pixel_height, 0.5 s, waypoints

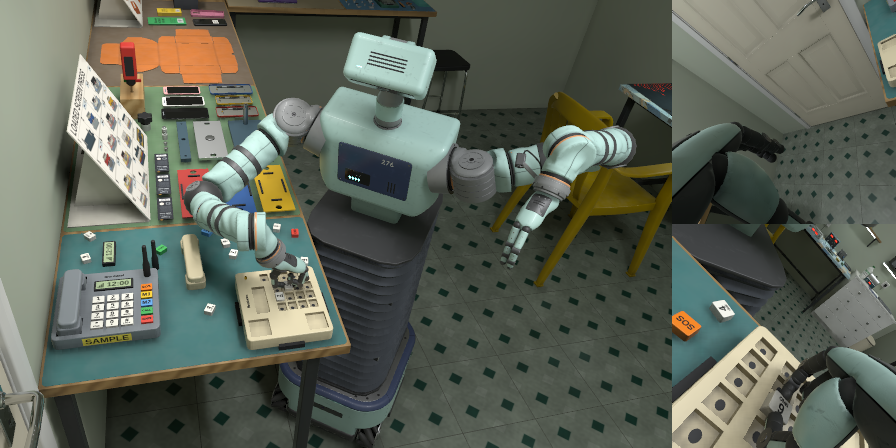R -3 901 913, -5 100 0, 97 5 23, 7, tips 16 25 91, 16 50 92, 6 38 53. L 416 659 825, 0 100 -1, 55 1 83, 81, tips 13 10 103, 18 -89 104, 3 -90 105. Base. Camera 933, 7 61 79, 99 -11 0

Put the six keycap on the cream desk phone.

R288287031500500500503t500498500i500502500m500500500 L514247273i500500500 B500500500
